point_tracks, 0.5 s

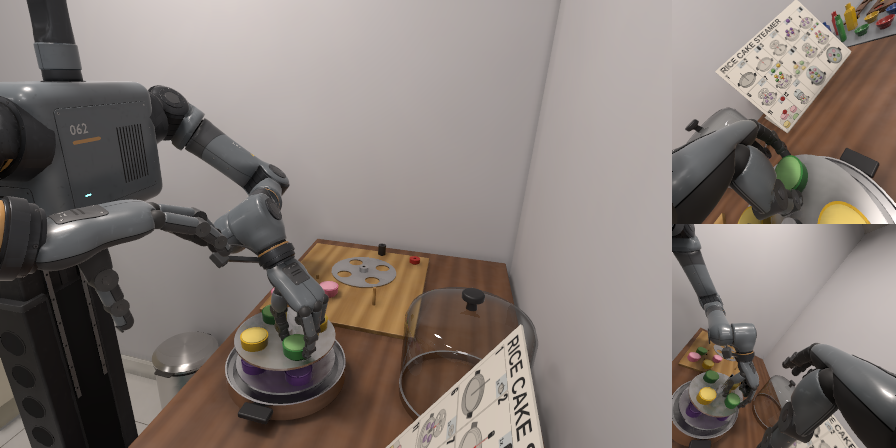R -186 58 440, 34 68 65, 61 -68 41, 96, tips 17 -13 122, 29 106 123, 6 107 125, -18 107 121. L -64 200 683, 0 94 35, -78 -22 59, 28, tips 18 -15 123, 26 -74 125, 6 -45 63, -14 -43 57. Base. Camera 544, 1 -94 -35
0: (85.0, 196.9, 0.362)
1: (122.5, 317.2, 0.416)
2: (204.8, 239.2, 0.464)
3: (0.017, -0.013, 0.122)
4: (0.029, 0.106, 0.123)
5: (0.006, 0.107, 0.125)
6: (-0.018, 0.107, 0.121)
10: (295.2, 277.3, 0.641)
11: (287.7, 334.7, 0.697)
12: (308.0, 345.6, 0.669)
13: (0.018, -0.015, 0.123)
14: (0.026, -0.074, 0.125)
15: (0.006, -0.045, 0.063)
16: (-0.014, -0.043, 0.057)
base: (0.000, 0.000, 0.000)

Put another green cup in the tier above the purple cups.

0: (85.1, 197.0, 0.362)
1: (122.6, 317.3, 0.416)
2: (204.9, 239.2, 0.464)
10: (295.3, 279.1, 0.642)
11: (290.6, 337.8, 0.694)
12: (305.0, 345.5, 0.674)
13: (0.018, -0.016, 0.123)
14: (0.026, -0.073, 0.125)
16: (-0.013, -0.043, 0.057)
